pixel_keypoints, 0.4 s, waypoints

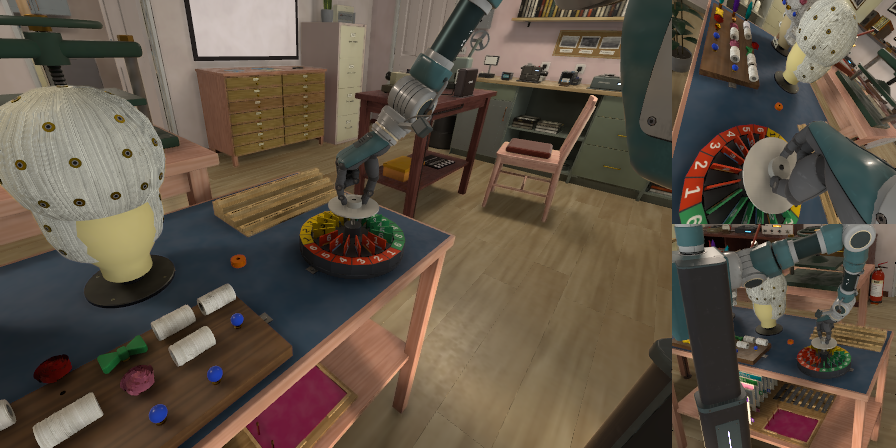R 37 -54 675, -4 86 50, -98 5 -18, 16, tips 15 25 124, 15 66 125, 6 45 62, -10 42 56, -22 42 51. Base. Camera 414, 4 -87 -50

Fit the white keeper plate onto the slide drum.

R522380506523462504512463507t501516495i502485495m500500500r500500500l500500500 B500500500
